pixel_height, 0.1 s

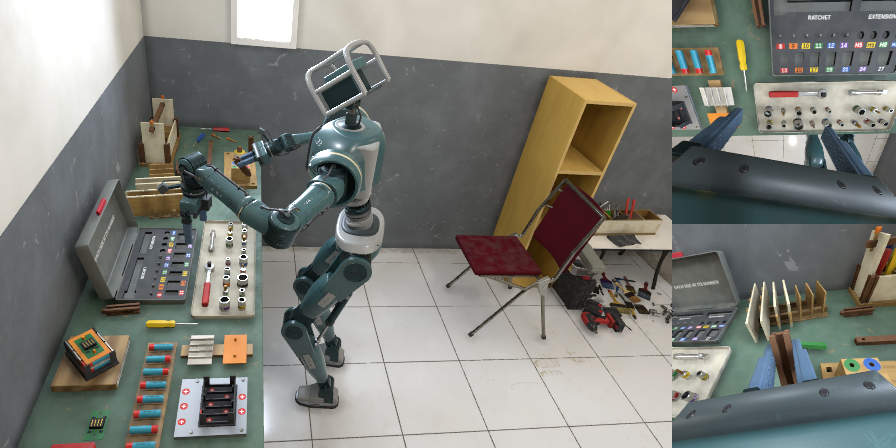R -286 976 1841, -88 41 -26, -31 -6 95, 23. L -313 870 1205, 0 100 1, 12 -1 99, 110. Base. Camera 1143, 6 56 83, 99 -11 0

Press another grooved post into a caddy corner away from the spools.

R241158175496502511477 L195227273 B500500500
